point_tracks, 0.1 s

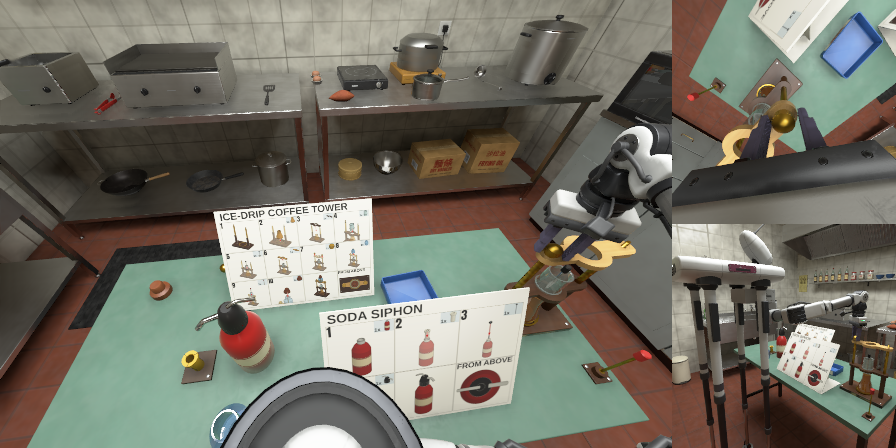R 440 52 513, 1 70 72, -89 -33 32, 38. Base. Head -7 46. Camera 1476, 0 -70 -72
0: (596.6, 204.2, 0.427)
1: (570.1, 253.9, 0.503)
2: (536.4, 243.5, 0.522)
base: (0.000, 0.000, 0.000)
head: (-0.122, 0.799)

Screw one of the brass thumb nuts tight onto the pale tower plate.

0: (596.6, 204.1, 0.426)
1: (558.8, 250.3, 0.509)
2: (547.1, 246.7, 0.516)
head: (-0.124, 0.798)
